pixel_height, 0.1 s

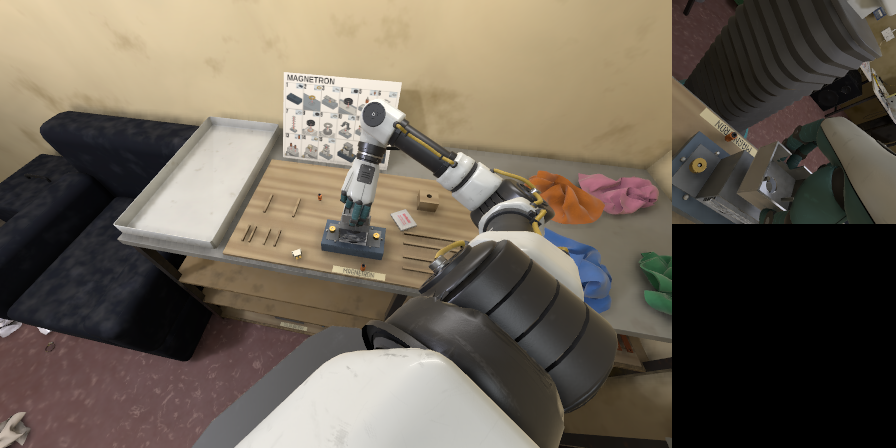R 54 514 421, -19 98 4, -19 0 -98, 49, tips 15 14 124, 24 78 125, 6 78 125, -10 42 56, -22 42 51. Base. Head -41 53. Camera 677, 0 80 60, 100 0 0

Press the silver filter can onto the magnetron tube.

R356211162500500500485t501521496i499488498m499489497r500500500l500500500 E500500
